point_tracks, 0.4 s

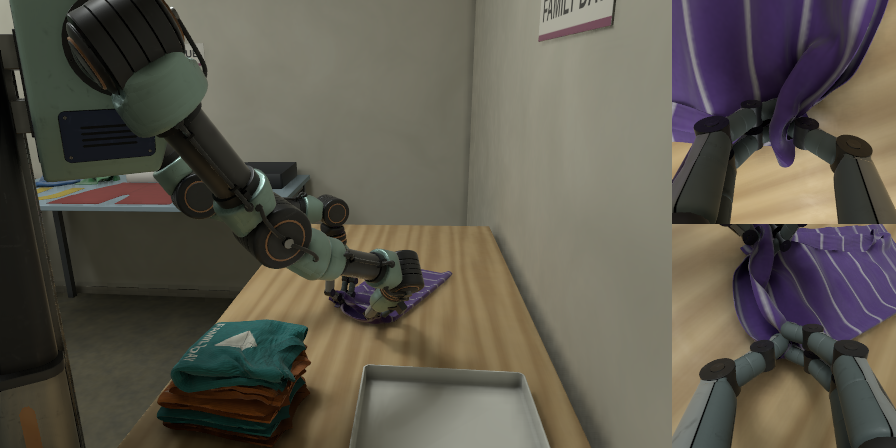R 100 198 1199, -12 45 89, 81 -47 35, 0, tips 0 -4 144, 12 5 146, -12 7 146. L 15 190 1315, 12 95 29, -63 30 -72, 0, tips 0 3 141, 12 -8 145, -12 -7 145. Base. Camera 565, -3 -96 -28
0: (389.6, 292.1, 1.093)
1: (375.1, 311.9, 1.196)
2: (381.9, 307.3, 1.203)
3: (0.000, -0.004, 0.144)
4: (0.012, 0.005, 0.146)
5: (-0.012, 0.007, 0.146)
10: (335.3, 254.3, 1.280)
11: (338.5, 300.5, 1.308)
12: (343.4, 297.3, 1.322)
13: (0.000, 0.003, 0.141)
14: (0.012, -0.008, 0.145)
15: (-0.012, -0.007, 0.145)
base: (0.000, 0.000, 0.000)

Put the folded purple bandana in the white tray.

0: (389.7, 291.3, 1.093)
1: (375.2, 311.1, 1.196)
2: (382.1, 306.5, 1.203)
3: (0.000, 0.003, 0.141)
4: (0.012, -0.002, 0.143)
5: (-0.012, -0.002, 0.142)
10: (335.7, 253.2, 1.282)
11: (338.7, 299.5, 1.309)
12: (343.6, 296.3, 1.324)
13: (0.000, -0.011, 0.133)
14: (0.012, 0.007, 0.138)
15: (-0.012, 0.007, 0.138)
